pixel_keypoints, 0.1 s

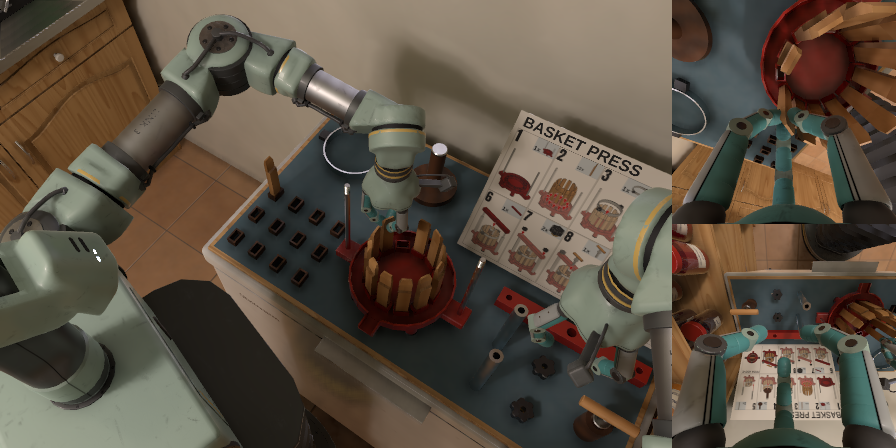R 285 139 643, 3 52 85, -43 -76 48, 44, tips 0 -30 146, 26 15 146, -26 15 147. L 94 -7 966, 3 53 85, 43 76 -48, 5, tips 0 13 147, 7 -5 147, -8 -5 148. Base. Camera 990, -3 -52 -85

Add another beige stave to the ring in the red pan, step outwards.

R776611500t500501499i500501500m500500499 L555433500t500505499i504498500m496498500 B500500500
